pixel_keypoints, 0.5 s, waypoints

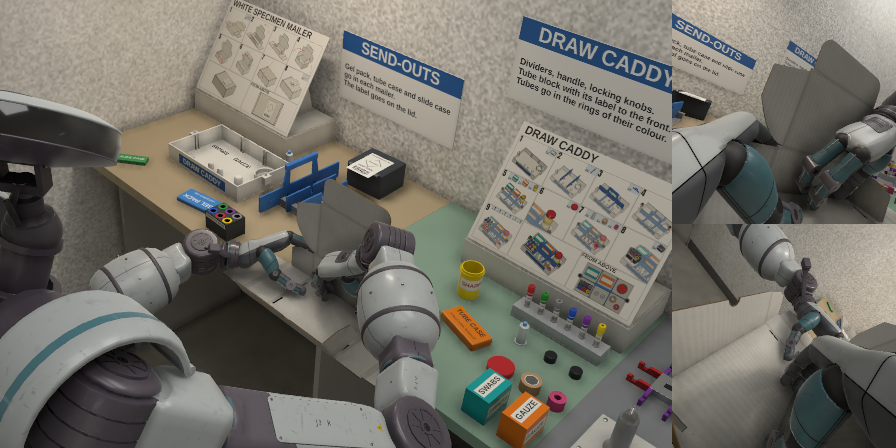R 15 166 1694, 10 67 73, -83 -35 44, 69, tips 22 13 153, 30 102 155, 6 103 154. L -58 115 1746, 77 63 -12, -62 70 -36, 59, tips 22 -19 153, 29 -98 155, 6 -98 155. Base. Camera 1963, 7 -83 -56

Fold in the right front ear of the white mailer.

R500562504523626503491604502t498501500i500500500m500500500 L433531503461602504485561505t499502500i502498500m500499500 B500500500
